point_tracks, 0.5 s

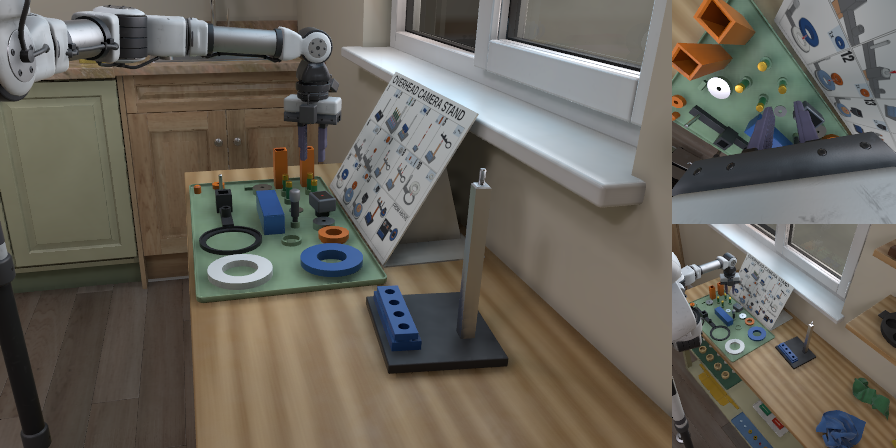R -49 -146 1320, -2 92 39, 97 10 -21, 28. Base. Camera 492, 1 -92 -39
0: (311.8, 97.0, 1.273)
1: (300.8, 153.0, 1.325)
2: (322.7, 154.8, 1.315)
base: (0.000, 0.000, 0.000)

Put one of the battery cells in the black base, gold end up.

0: (313.7, 109.6, 1.294)
1: (302.7, 164.3, 1.345)
2: (324.7, 165.7, 1.338)
